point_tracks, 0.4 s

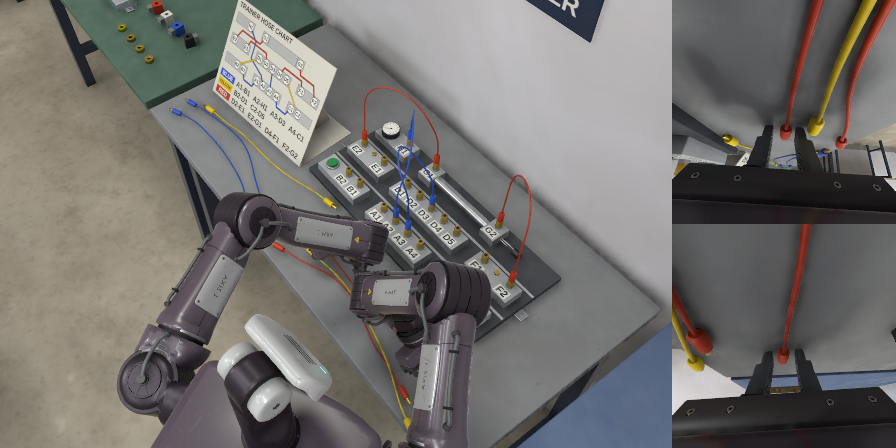R 221 324 1389, 48 83 29, 73 -56 38, 26. L -45 30 1618, -38 -3 92, -82 48 -32, 26. Base. Camera 1333, -4 -59 -80
0: (418.1, 337.8, 1.354)
1: (437.1, 391.8, 1.380)
2: (452.6, 376.8, 1.397)
10: (335.5, 238.5, 1.507)
11: (307.8, 240.6, 1.611)
12: (324.1, 231.0, 1.625)
base: (0.000, 0.000, 0.000)

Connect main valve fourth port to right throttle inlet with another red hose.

0: (418.1, 337.9, 1.354)
1: (441.4, 387.6, 1.385)
2: (448.2, 381.0, 1.393)
10: (335.6, 238.4, 1.507)
11: (312.4, 237.8, 1.615)
12: (319.5, 233.7, 1.621)
